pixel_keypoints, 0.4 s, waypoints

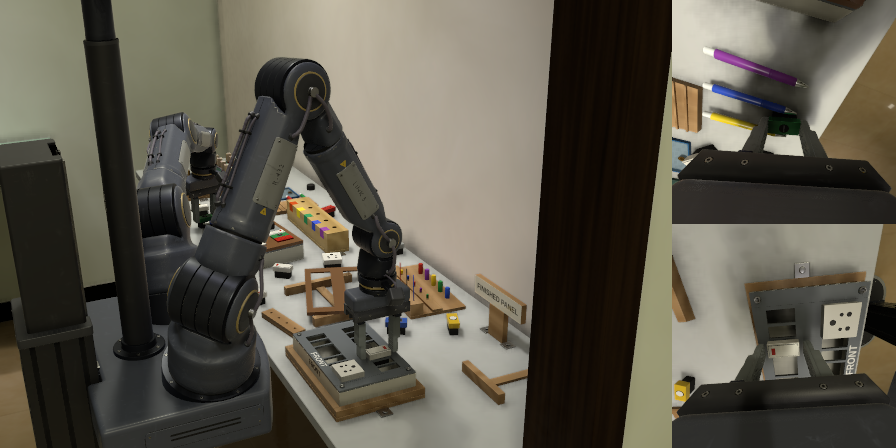R 76 227 1485, 2 93 36, -92 16 -37, 54. L -365 -23 2256, -4 90 43, -79 24 -57, 43. Base. Camera 1576, -2 -93 -36

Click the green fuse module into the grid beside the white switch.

R554567486571648490536666482 L368404485361468487378461485 B500500500
